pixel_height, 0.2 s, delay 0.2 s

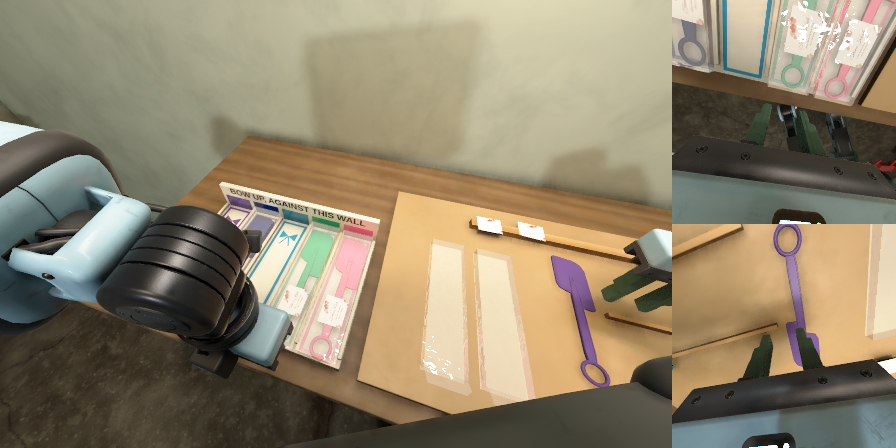R 454 363 164, 0 100 0, -93 0 36, 34. L -108 361 91, 0 100 1, 95 0 -32, 36. Base. Head -8 49. Camera 437, 0 75 66, 100 0 0

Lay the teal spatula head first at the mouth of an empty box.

R635298073500500500500 L253347085500500500500 B500500500
